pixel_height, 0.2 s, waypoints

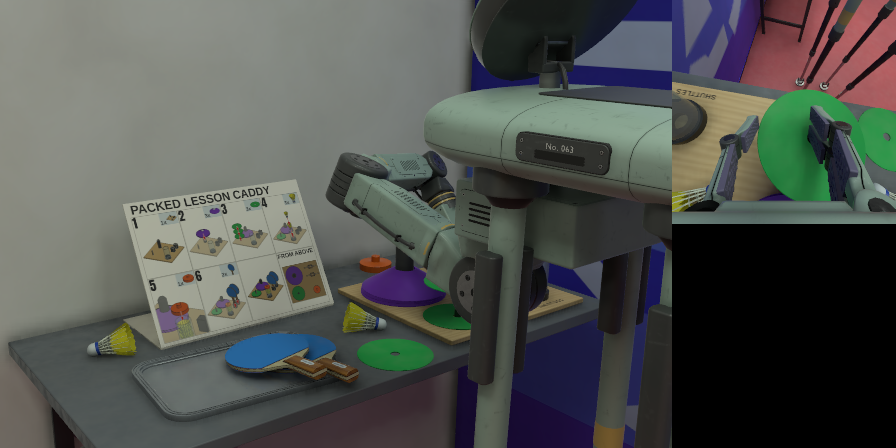R 296 528 1612, 39 76 -53, -72 -11 -69, 64. Base. Camera 643, 0 26 97, 100 0 0

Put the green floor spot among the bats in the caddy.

R474270109500500500498 B500500500
